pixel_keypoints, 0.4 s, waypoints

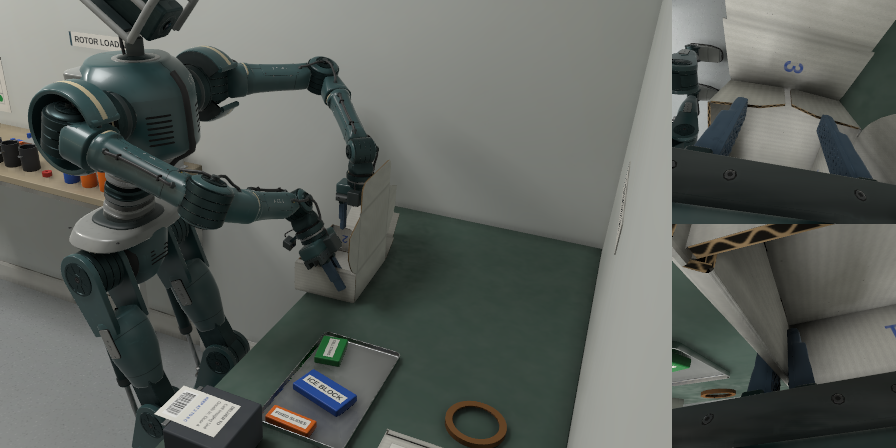R 12 136 1433, 49 85 17, 37 -38 85, 9. L 56 8 1619, -3 90 44, 92 20 -35, 71. Base. Camera 1592, 3 -90 -44

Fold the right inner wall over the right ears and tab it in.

R479535506503603508507597504 L522447505537516505503504506
